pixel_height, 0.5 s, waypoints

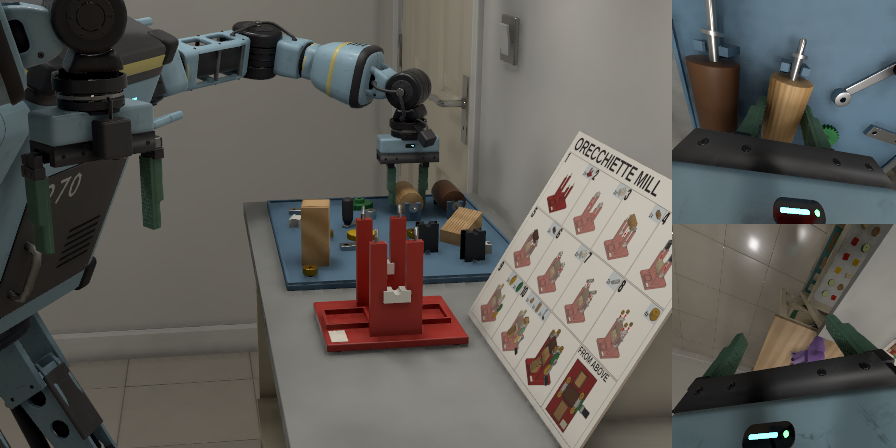R -235 289 971, 0 100 0, 72 0 69, 110. L 132 503 1877, 0 100 0, -99 0 -13, 46. Base. Camera 543, 0 28 96, 100 1 0

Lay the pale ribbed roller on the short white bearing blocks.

R099227253 L407162109501500499490 B500500500
